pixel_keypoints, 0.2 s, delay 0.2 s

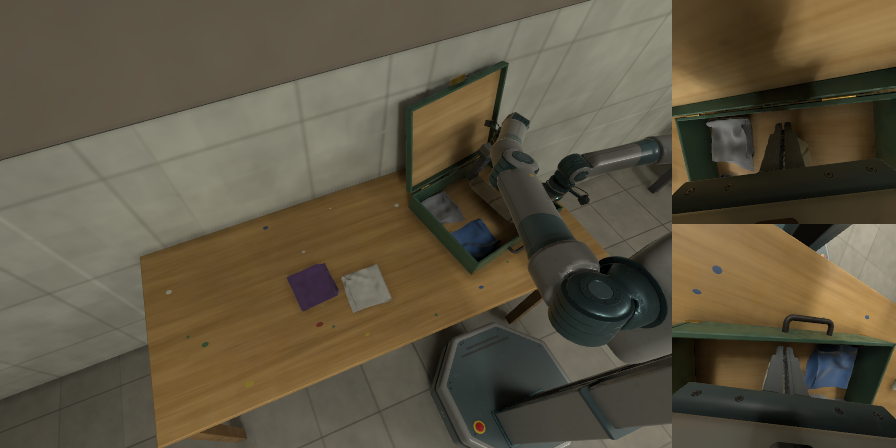R 675 -3 1279, -23 65 72, -82 27 -51, 4. L 533 -190 1405, -30 56 77, 81 -29 52, 4. Base. Camera 1168, -4 -54 -84

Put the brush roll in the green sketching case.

R701470512684501514678506510 L648402511632432513627435509 B500500500
